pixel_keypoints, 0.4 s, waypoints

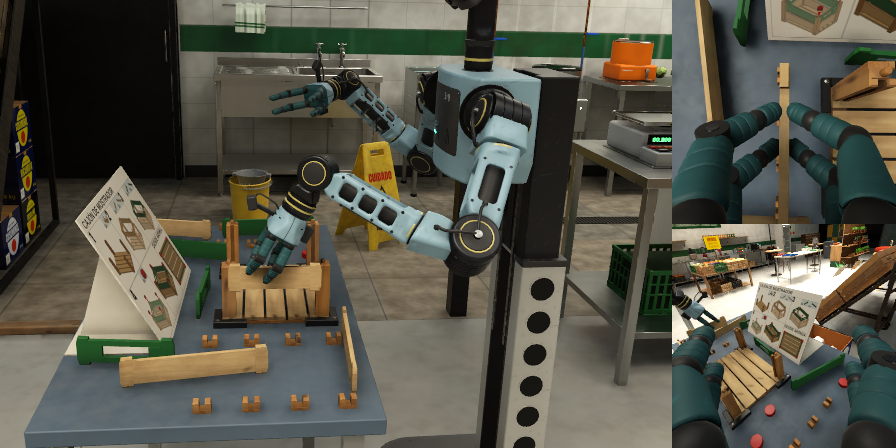R -108 -307 1915, -61 38 -70, -78 -14 61, 112, tips 19 -66 131, 19 66 131, -19 66 131, -19 -66 131. L -145 90 1401, -51 83 21, -11 -30 95, 1, tips 19 9 129, 19 -9 129, -19 -9 130, -19 9 130. Base. Camera 665, 2 -95 -30

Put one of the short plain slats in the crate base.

R486305500477323500439320500 L453417582424490578424493583t500480489i500531478m500531478r500468478
